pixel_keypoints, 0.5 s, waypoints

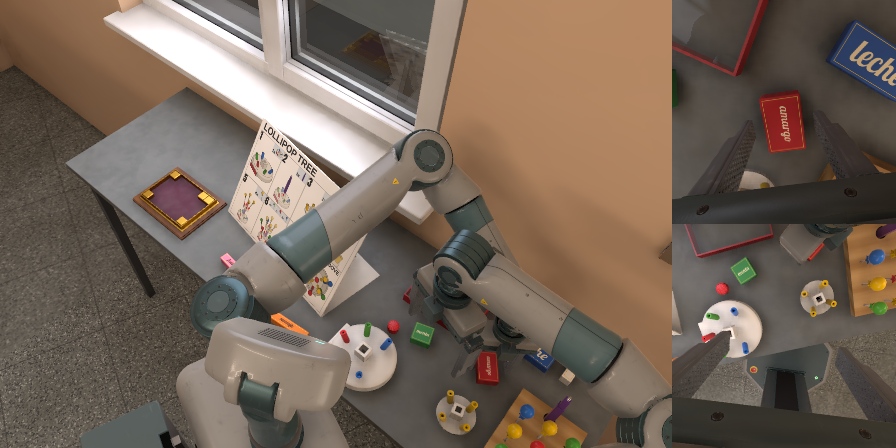R 184 210 1011, -1 61 79, 47 70 -53, 128. L 344 316 1241, -1 61 80, 99 10 -6, 71. Base. Camera 1208, 1 -61 -80

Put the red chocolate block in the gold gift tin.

R610621500577622500622720500 L663674503662710504638707502
